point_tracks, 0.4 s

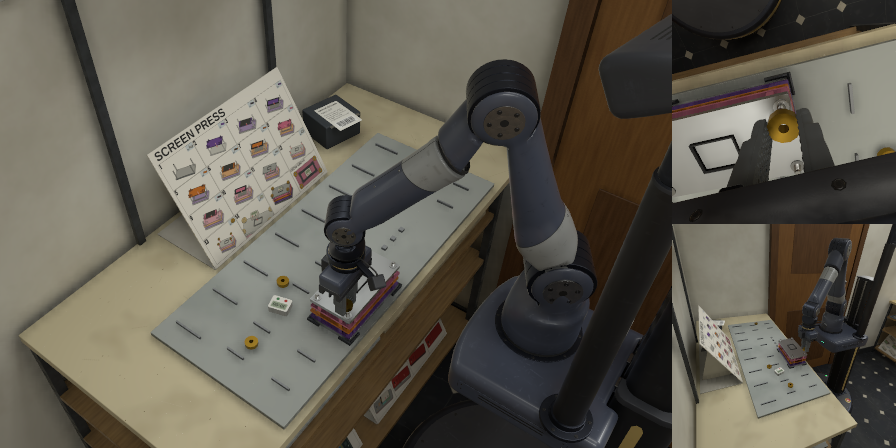R 19 153 1304, 1 71 71, -55 59 -59, 25. Base. Camera 1153, -1 -71 -71
0: (344.9, 260.4, 1.220)
1: (350.9, 294.2, 1.318)
2: (338.2, 309.6, 1.291)
base: (0.000, 0.000, 0.000)

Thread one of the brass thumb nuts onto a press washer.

0: (347.5, 263.4, 1.224)
1: (350.7, 297.7, 1.321)
2: (343.3, 311.3, 1.297)
